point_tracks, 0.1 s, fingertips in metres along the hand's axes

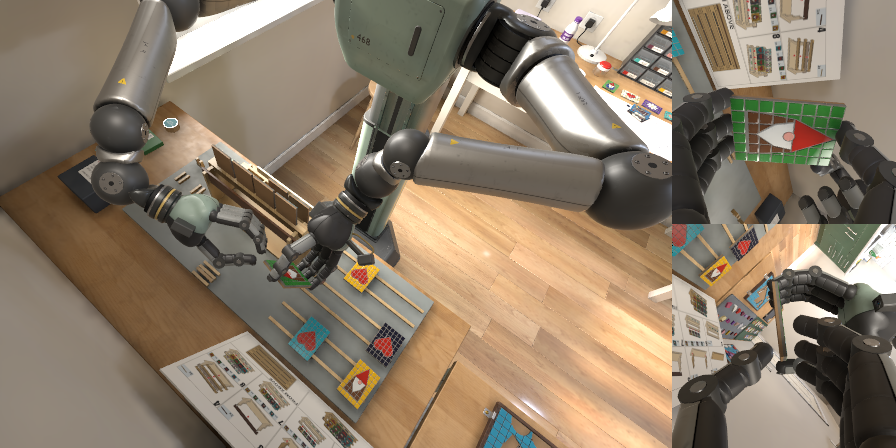R -148 46 590, 82 49 30, 55 -81 -20, 17, tips 0 -19 145, 23 17 146, 0 17 146, -23 17 146. L -78 92 604, -64 75 19, -44 -15 -88, 83, tips 0 52 145, 23 -48 147, 0 -48 146, -23 -48 147. Base. Camera 1742, 11 -50 -86
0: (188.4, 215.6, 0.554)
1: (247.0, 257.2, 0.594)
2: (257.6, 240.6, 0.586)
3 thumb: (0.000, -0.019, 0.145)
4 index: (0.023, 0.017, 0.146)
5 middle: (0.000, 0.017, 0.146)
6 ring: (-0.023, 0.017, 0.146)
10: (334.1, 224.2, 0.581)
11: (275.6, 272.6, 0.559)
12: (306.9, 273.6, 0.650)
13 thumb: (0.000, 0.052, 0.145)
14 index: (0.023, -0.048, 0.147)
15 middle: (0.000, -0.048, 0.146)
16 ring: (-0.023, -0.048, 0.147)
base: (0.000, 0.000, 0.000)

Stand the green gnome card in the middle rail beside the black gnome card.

0: (187.3, 216.2, 0.553)
1: (246.1, 258.0, 0.592)
2: (256.7, 241.4, 0.584)
3 thumb: (0.000, -0.019, 0.144)
10: (334.0, 223.7, 0.581)
11: (278.0, 272.2, 0.565)
12: (305.0, 273.1, 0.643)
13 thumb: (0.000, 0.019, 0.141)
14 index: (0.023, -0.030, 0.145)
15 middle: (0.000, -0.031, 0.145)
16 ring: (-0.023, -0.030, 0.145)
